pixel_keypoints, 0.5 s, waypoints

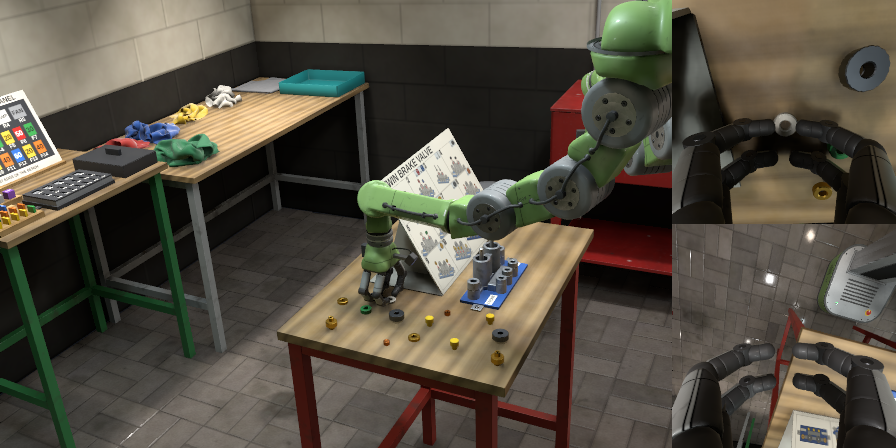R 680 -118 1956, 8 91 41, -23 42 -88, 16, tips 19 -16 131, 18 16 131, -18 16 131, -18 -17 131. L 112 175 1730, 9 91 41, -58 39 -72, 19, tips 18 19 130, 18 -16 130, -18 -13 129, -18 14 129. Base. Camera 882, -9 -91 -41

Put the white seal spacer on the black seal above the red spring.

R759367500t500500500i500500500m500501500r500500500 L563536466562611470567604464t500494499i500508498m500504499r500496499 B500500500
